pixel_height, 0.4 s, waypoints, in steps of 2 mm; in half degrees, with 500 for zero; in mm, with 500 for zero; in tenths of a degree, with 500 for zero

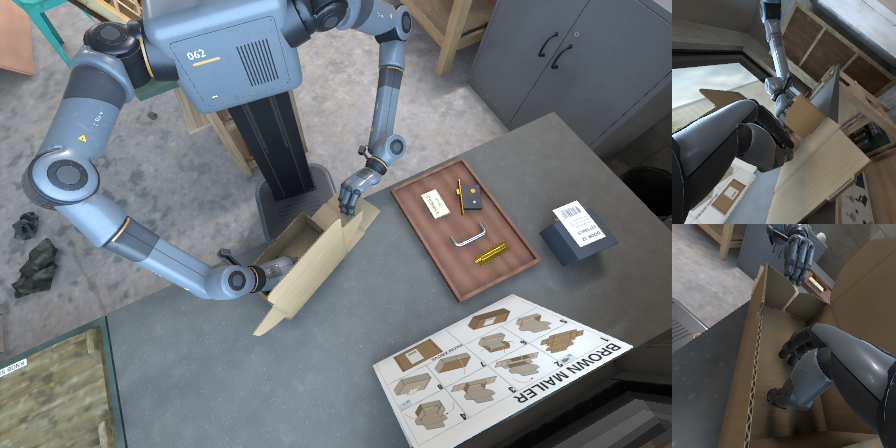R -203 871 211, -1 100 1, 90 0 44, 50, tips 17 14 123, 27 81 125, 6 79 124, -16 80 121. L -29 847 399, -31 72 -62, 59 66 48, 0, tips 17 -40 123, 24 -51 124, 6 -50 124, -13 -52 121. Base. Camera 1690, -6 92 38, 100 7 0

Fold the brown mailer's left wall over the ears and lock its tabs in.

R284275403499500504501t500501500i500495500m500508502r500500500 L349194423497501499500t500498499i500503499m500501500r500501500
